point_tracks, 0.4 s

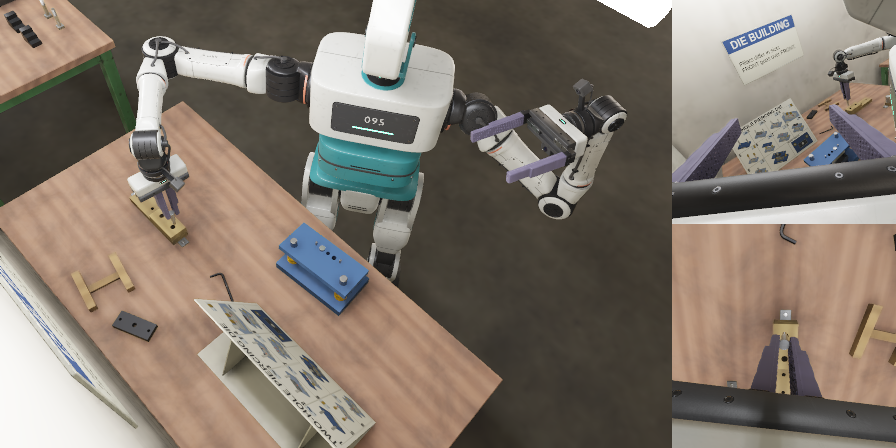R -427 -33 1354, -7 54 84, -77 50 -39, 14. L 319 -140 1058, -93 34 -12, -33 -67 66, 128. Base. Camera 1283, 7 -54 -84
0: (159.9, 182.3, 1.254)
1: (175.5, 207.2, 1.361)
2: (163.9, 213.6, 1.348)
10: (545.9, 134.9, 1.072)
11: (474.8, 133.2, 1.107)
12: (513.5, 176.3, 1.009)
base: (0.000, 0.000, 0.000)

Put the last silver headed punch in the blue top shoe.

0: (189.2, 194.1, 1.211)
1: (200.0, 220.3, 1.315)
2: (193.0, 224.3, 1.308)
10: (546.0, 135.1, 1.071)
11: (474.9, 133.4, 1.107)
12: (513.6, 176.6, 1.008)
